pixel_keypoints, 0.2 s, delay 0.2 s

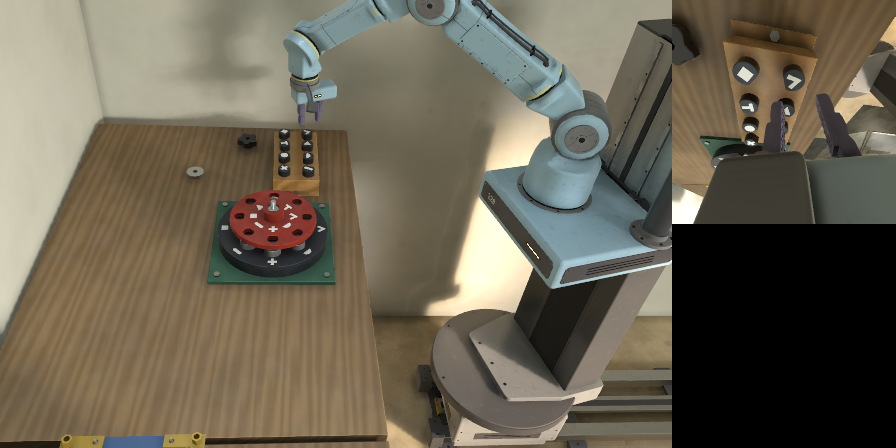R -79 -257 1493, -6 76 65, 90 -24 36, 33. Camera 880, 7 -76 -65

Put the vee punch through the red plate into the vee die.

R469282509457351509477345508
